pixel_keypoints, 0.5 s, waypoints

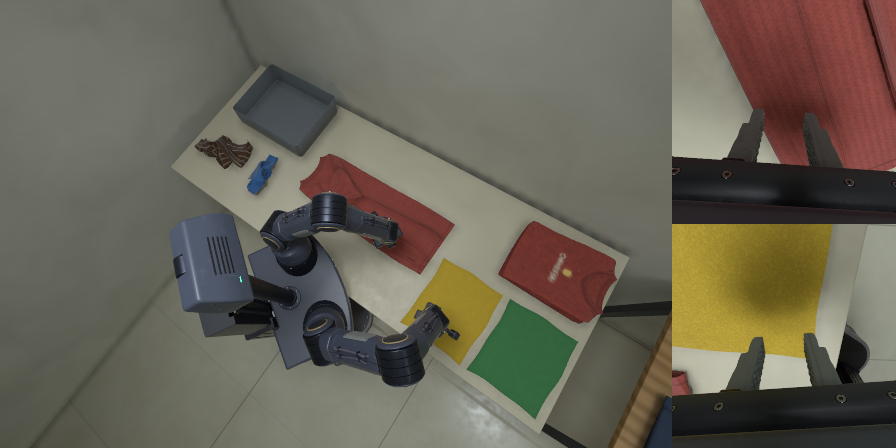R 328 359 1167, 12 31 94, -47 86 -22, 38. L 206 63 1276, 14 16 98, 88 -47 -5, 38. Base. Camera 1341, -13 -30 -94

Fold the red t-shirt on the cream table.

R589601534582594533586617528 L578509506583508502569510509 B500500500
